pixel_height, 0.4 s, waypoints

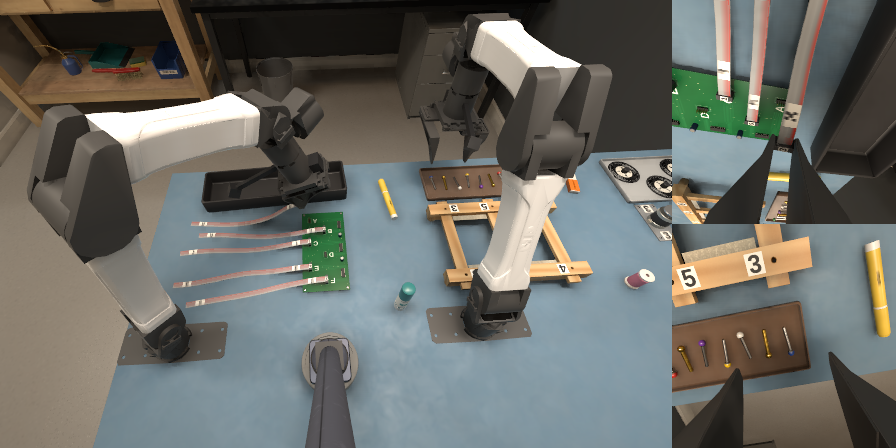R 258 514 507, -2 100 -4, -100 -2 -8, 75. L -79 549 409, 36 93 6, -7 -3 100, 17. Camera 632, 0 84 54, 100 0 0

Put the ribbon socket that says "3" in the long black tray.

L243168192527497495490
